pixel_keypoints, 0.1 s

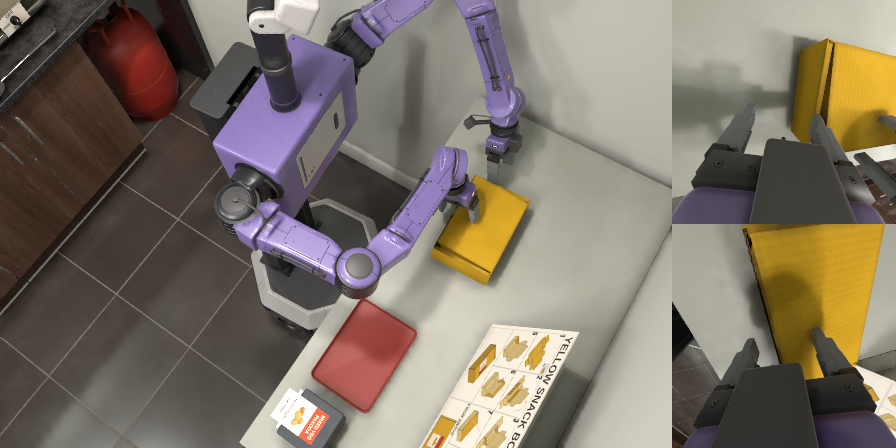R 312 -33 1563, 27 49 83, 81 35 -47, 78. L 434 -145 1622, 13 72 68, -60 61 -53, 78. Base. Camera 1531, -8 -40 -91

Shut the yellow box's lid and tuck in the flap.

R616446509603473508634492514 L664367506654436510670406506 B500500500
